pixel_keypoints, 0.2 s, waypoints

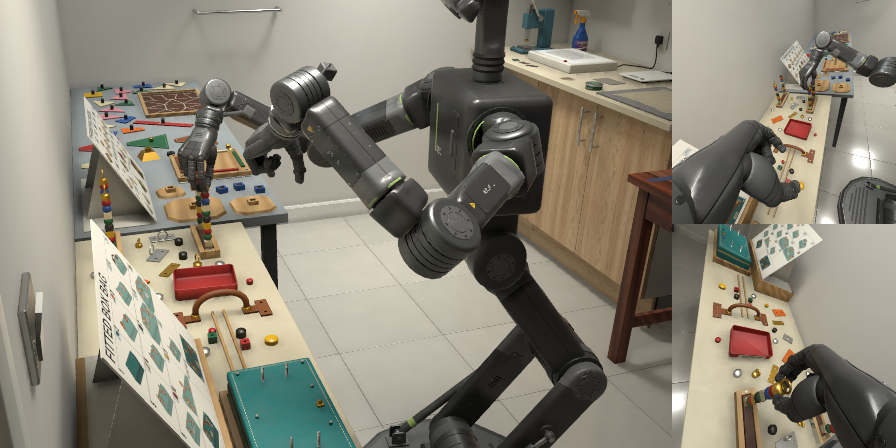R -318 -94 1784, -1 92 40, -34 38 -86, 15, tips 14 32 124, 24 62 125, 6 61 125, -10 40 64, -21 39 58. L -92 -90 1312, 22 71 67, 84 20 -50, 29, tips 15 -16 124, 15 -78 125, 6 -44 74, -10 -41 66, -22 -39 59. Base. Camera 826, 1 -91 -41

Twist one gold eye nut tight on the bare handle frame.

R365370500372439496365442505t502510497i499494498m500494497r500500497l501500497 L429343500460427498436420501t500500500i500500500m500500499r500500500l500500500 B500500500
